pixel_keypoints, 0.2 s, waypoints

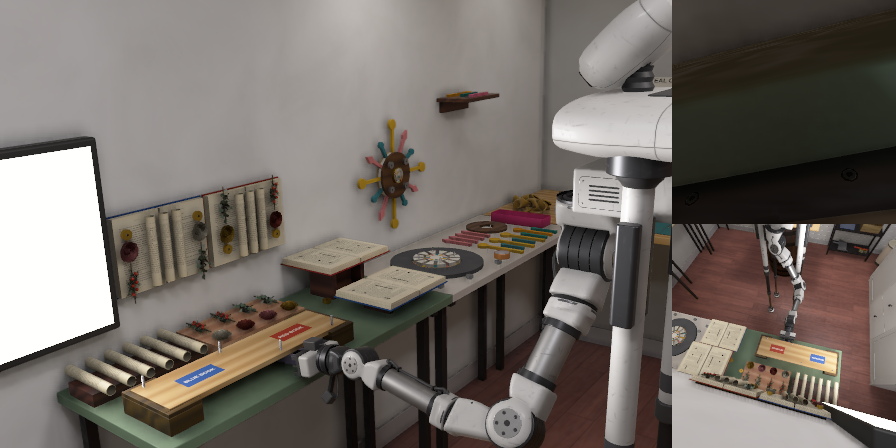R -116 307 1672, -76 4 65, -63 22 -74, 24. Base. Camera 723, -5 -97 -25

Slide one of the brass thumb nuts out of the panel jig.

R497702490460692485454697496 B500500500
